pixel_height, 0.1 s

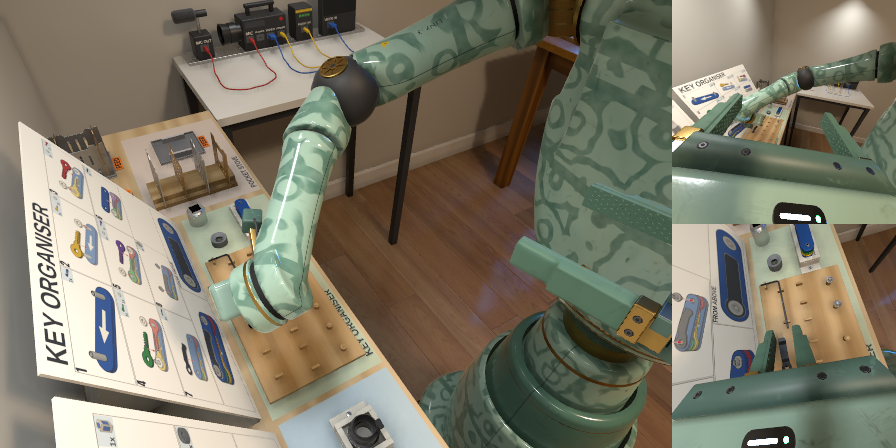R -129 522 412, -32 74 59, 88 -1 48, 24. L 179 223 236, -67 7 74, 74 12 66, 110. Base. Camera 577, 1 69 73, 100 -1 0

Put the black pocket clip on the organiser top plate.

R246299047500500500500 L570224354500500500500 B500500500
